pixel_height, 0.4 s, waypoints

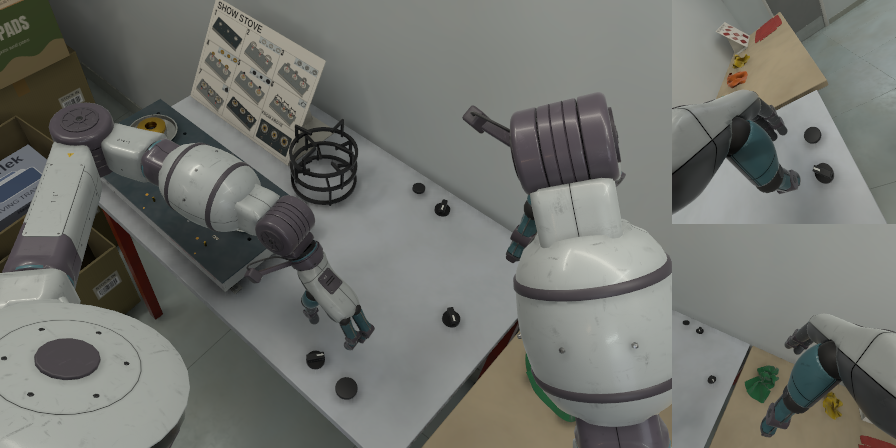R 287 601 486, 0 100 0, 77 0 63, 119, tips 21 -14 152, 30 130 154, 6 130 155. L 5 1058 580, 1 100 0, -83 1 56, 67, tips 22 -14 153, 30 -102 155, 6 -102 154. Base. Camera 1183, 1 78 62, 100 -1 0

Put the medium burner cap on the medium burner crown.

R552220582500500500500t500500500i500500500 L345379056499516499501t500500500i500500500m500501500 B500500500
